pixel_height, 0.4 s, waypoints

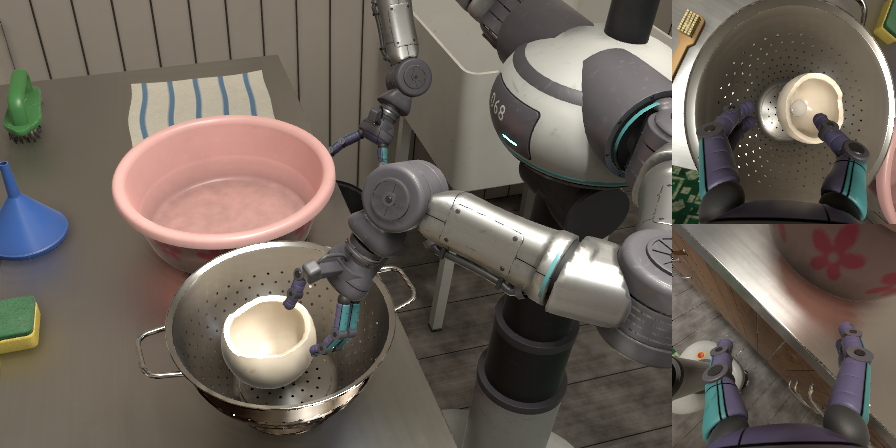R 31 638 927, -51 64 -57, -85 -28 45, 83, tips 0 -50 96, 8 49 97, -8 49 97. L -25 519 486, -52 85 -11, -54 -23 81, 48, tips 0 30 96, 8 -29 97, -8 -29 97. Camera 665, 0 63 78, 100 -1 0

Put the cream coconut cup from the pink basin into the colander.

R352170027 L368272201499501499534t500516500i500481500m500482500
